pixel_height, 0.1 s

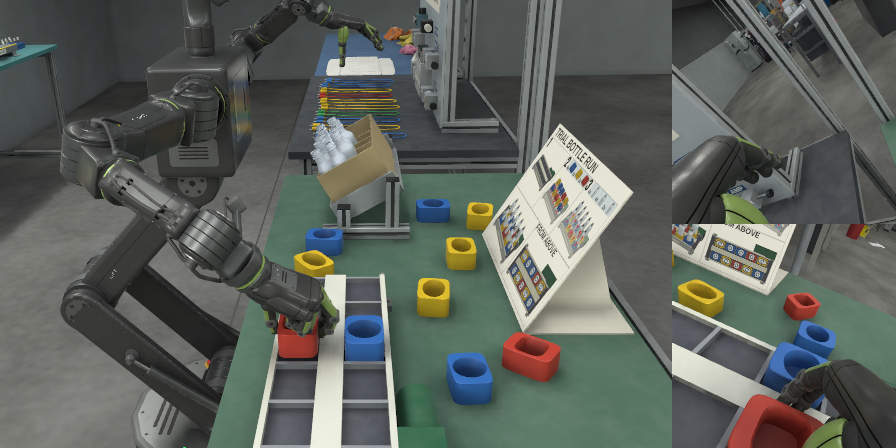R -67 547 894, 0 95 32, 100 0 -1, 53, tips 14 12 125, 23 81 126, 6 81 126, -10 43 56, -22 42 51. L 63 316 1942, 30 95 10, -90 32 -30, 96, tips 15 12 123, 21 -106 124, 4 -106 125, -13 -107 122, -28 -104 102. Base. Camera 654, -1 39 92, 100 2 0

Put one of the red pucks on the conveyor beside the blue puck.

R298328100501498498485t501524496i499488499m500488498r500500500l500500500 L360054338 B500500500
